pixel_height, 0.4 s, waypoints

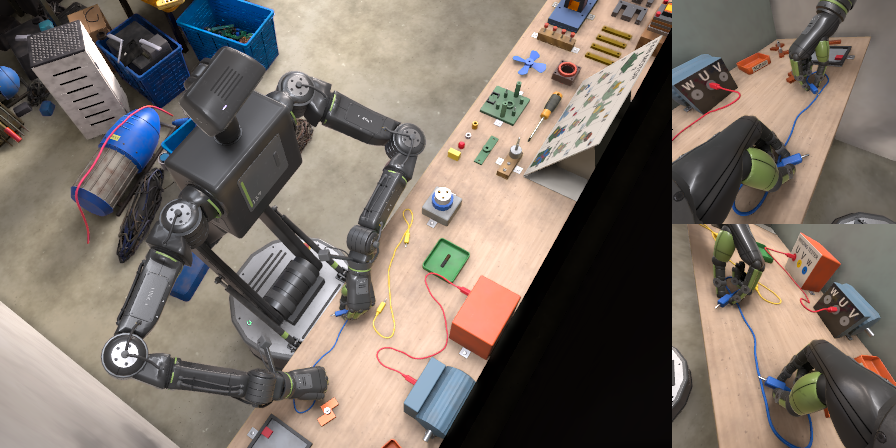R -209 1477 368, -3 99 14, 99 1 16, 0, tips 15 35 124, 17 58 125, 7 44 71, -10 40 62, -21 39 56. L -132 1477 550, -40 91 -8, -26 -2 97, 0, tips 15 -36 124, 16 -58 125, 7 -44 71, -10 -40 63, -21 -39 57. Base. Camera 1492, -9 87 48, 99 10 0

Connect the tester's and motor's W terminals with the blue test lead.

R311375059502519501501t502515495i502486494m500500495r500500496l500501497 L343303068502483501499t501493498i501507498m500500495r500500496l500499497 B500500500
